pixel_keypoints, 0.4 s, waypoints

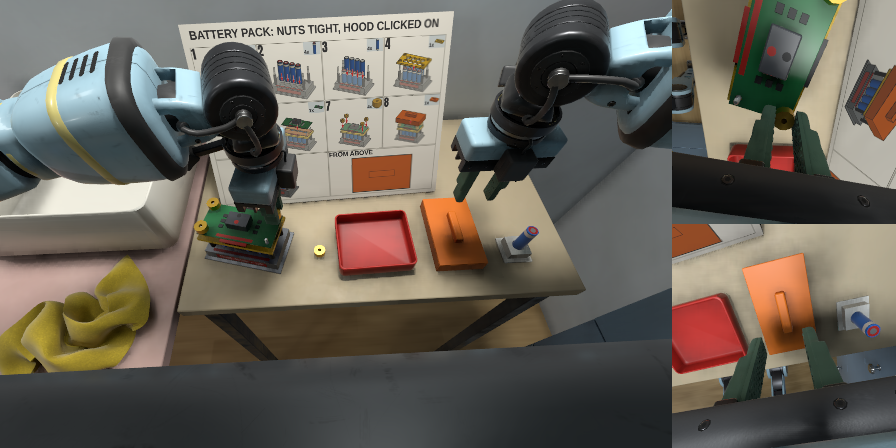R 209 -48 467, 0 52 85, 100 -6 3, 36. L -98 -21 490, 0 53 85, 9 -84 53, 18. Base. Head -3 58. Camera 1299, 0 -54 -84

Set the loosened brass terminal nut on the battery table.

R676356498619451498656448498 L421395496439466493435489501 B499500500 E500499
